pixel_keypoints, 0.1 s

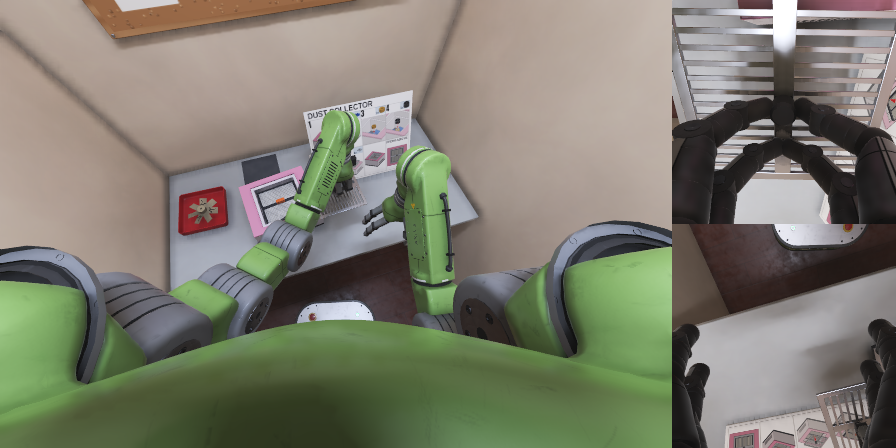R 160 6 645, 0 42 91, -100 4 -2, 126, tips 18 -74 147, 18 74 147, -18 74 147, -18 -74 147. L 14 -128 774, 1 41 91, -33 -86 39, 13, tips 19 14 146, 18 -16 146, -18 -6 145, -18 5 145. Base. Camera 1622, 0 -41 -91

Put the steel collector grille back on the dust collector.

R565471499579500499529503500 L485408492486440489488446496t500486494i500522490m500521489r500481489 B500500500
